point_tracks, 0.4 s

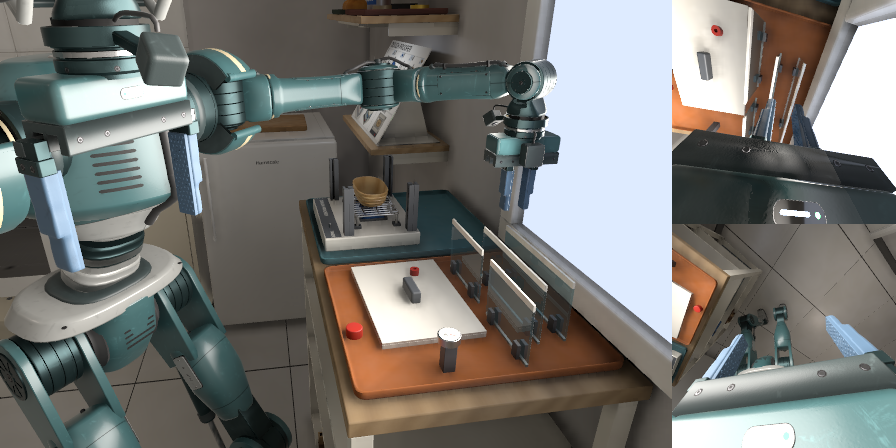R -164 0 404, 2 92 40, -49 36 -79, 110. L 314 -39 870, 2 91 41, 99 -7 12, 24. Base. Camera 501, -2 -92 -40
0: (104.8, 70.4, 0.356)
1: (192.1, 197.8, 0.455)
2: (60.4, 255.1, 0.352)
10: (522.6, 133.9, 0.822)
11: (525.0, 200.2, 0.873)
12: (501.4, 201.9, 0.867)
base: (0.000, 0.000, 0.000)

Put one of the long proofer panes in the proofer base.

0: (104.7, 70.5, 0.356)
1: (192.1, 197.8, 0.455)
2: (60.3, 255.3, 0.352)
10: (545.2, 145.5, 0.795)
11: (546.9, 213.1, 0.846)
12: (522.7, 215.1, 0.841)
